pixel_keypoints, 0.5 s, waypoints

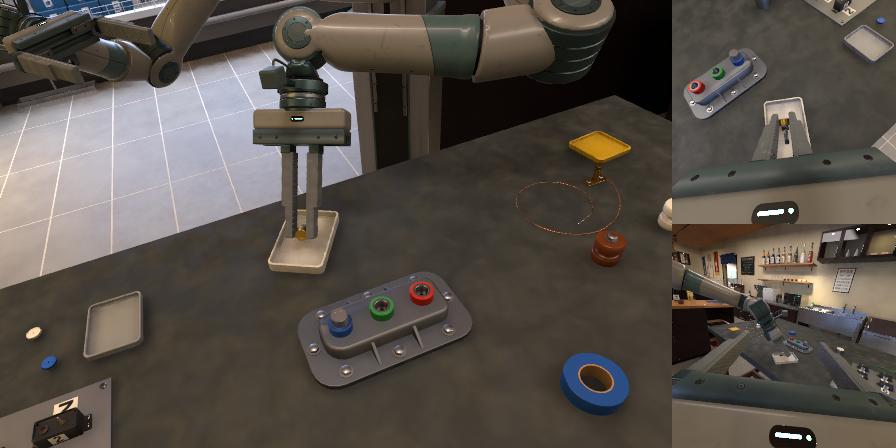R -336 -255 693, 86 31 -40, -50 63 -60, 128. L -49 8 657, -2 99 11, -97 -4 22, 19. Camera 465, -11 -75 -65

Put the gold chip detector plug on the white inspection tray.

R227228500313217500235277500 L467393516449517518484520514
